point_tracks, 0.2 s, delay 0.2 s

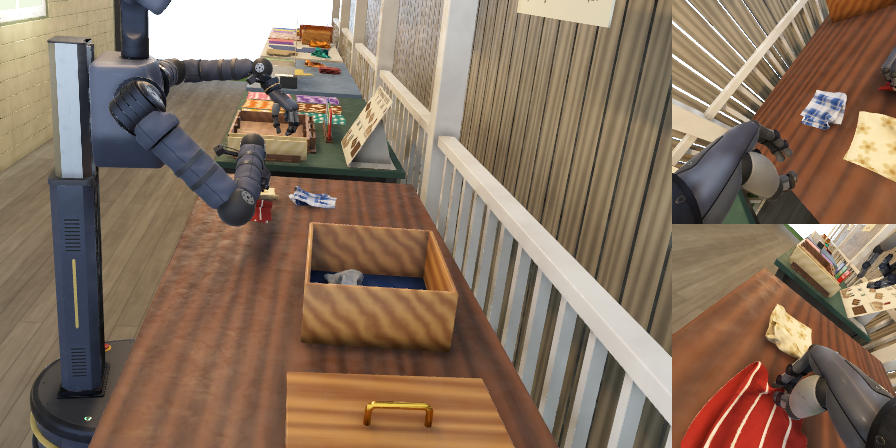R -262 -72 2140, -8 94 32, 5 -31 95, 0, tips 14 35 124, 23 48 125, 5 48 125, -10 43 56, -22 42 51. L -178 -318 2369, -8 94 33, -91 -21 36, 21, tips 16 -29 124, 23 -65 125, 7 -65 125, -10 -40 66, -21 -39 60. Base. Camera 686, 8 -94 -33
0: (251.5, 161.6, 2.102)
1: (249.2, 200.4, 2.130)
2: (250.3, 198.6, 2.149)
3: (0.014, 0.035, 0.124)
4: (0.023, 0.048, 0.125)
5: (0.005, 0.048, 0.125)
6: (-0.010, 0.043, 0.056)
7: (-0.022, 0.042, 0.051)
10: (284.8, 94.5, 2.330)
11: (277.4, 128.8, 2.377)
12: (288.0, 130.7, 2.362)
13: (0.016, -0.029, 0.124)
14: (0.023, -0.065, 0.125)
15: (0.007, -0.065, 0.125)
16: (-0.010, -0.040, 0.066)
17: (-0.021, -0.039, 0.060)
base: (0.000, 0.000, 0.000)

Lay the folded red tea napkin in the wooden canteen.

0: (251.2, 149.7, 2.072)
1: (249.2, 189.1, 2.103)
2: (250.3, 187.2, 2.122)
3: (0.017, 0.053, 0.118)
4: (0.021, 0.039, 0.121)
5: (0.005, 0.042, 0.121)
6: (-0.010, 0.042, 0.056)
7: (-0.021, 0.042, 0.051)
10: (284.9, 94.4, 2.329)
11: (277.5, 128.7, 2.376)
12: (288.1, 130.6, 2.362)
15: (0.006, -0.065, 0.126)
17: (-0.021, -0.039, 0.059)
